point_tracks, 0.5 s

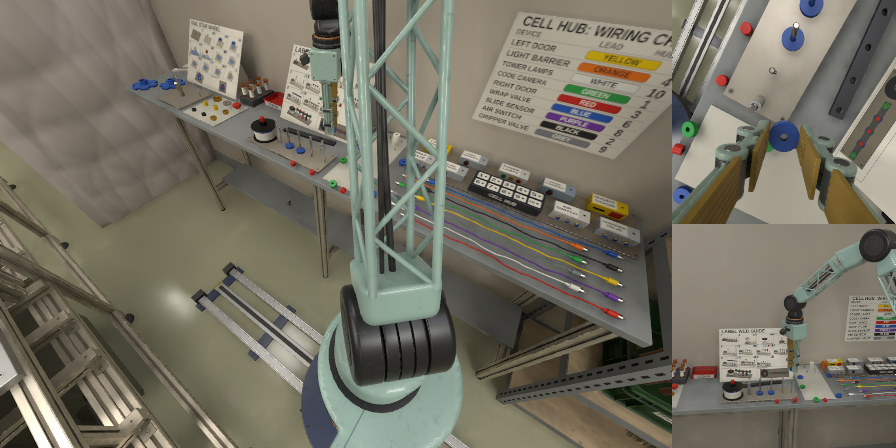R -17 -354 894, 2 63 78, 24 -76 61, 34. Base. Camera 612, 0 -63 -77
0: (329.0, 87.9, 0.801)
1: (328.2, 127.3, 0.877)
2: (332.0, 119.4, 0.910)
base: (0.000, 0.000, 0.000)

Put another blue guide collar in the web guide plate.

0: (305.9, 89.3, 0.799)
1: (305.1, 127.4, 0.881)
2: (312.9, 122.1, 0.904)
